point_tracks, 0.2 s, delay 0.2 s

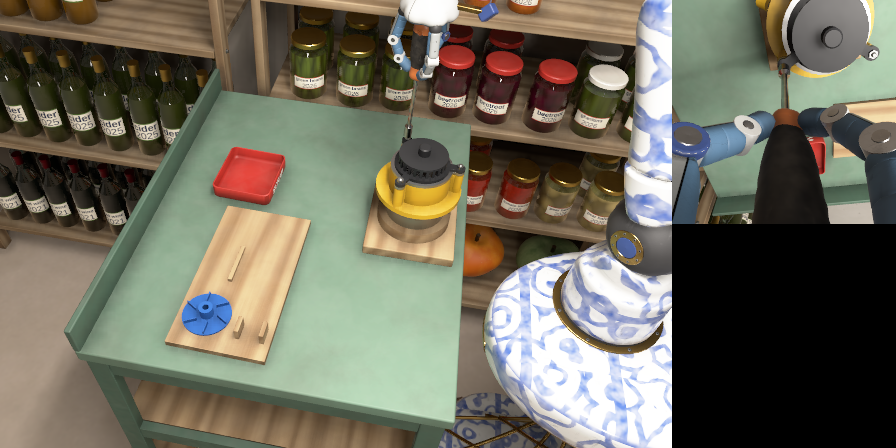R 138 -264 1010, -6 67 74, -75 46 -48, 19, tips 0 -15 146, 16 10 146, -15 9 147. Base. Camera 879, 3 -68 -73
0: (430.2, -4.1, 0.921)
1: (425.7, 60.6, 1.019)
2: (409.8, 68.3, 1.000)
3: (0.000, -0.015, 0.146)
4: (0.016, 0.010, 0.146)
5: (-0.015, 0.009, 0.147)
base: (0.000, 0.000, 0.000)

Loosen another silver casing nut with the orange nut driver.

0: (434.5, -19.0, 0.902)
1: (428.2, 51.5, 0.993)
2: (414.6, 52.4, 0.989)
3: (0.001, -0.004, 0.140)
4: (-0.010, 0.000, 0.131)
5: (0.012, 0.000, 0.131)
